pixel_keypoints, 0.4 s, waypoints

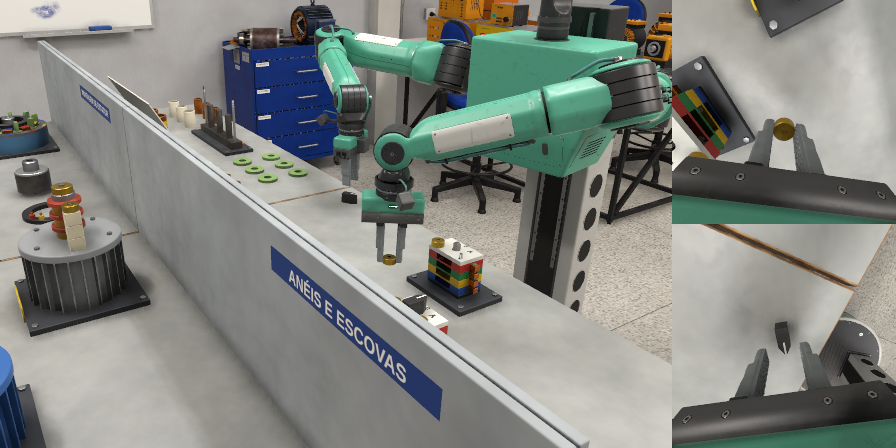R 38 -120 1644, -1 92 40, 45 -36 82, 38. L 100 57 1173, -2 92 40, -100 -4 4, 24. Base. Camera 622, 1 -91 -40

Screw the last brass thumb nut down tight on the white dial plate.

R514364500 L614424482603520474615512492 B500500500
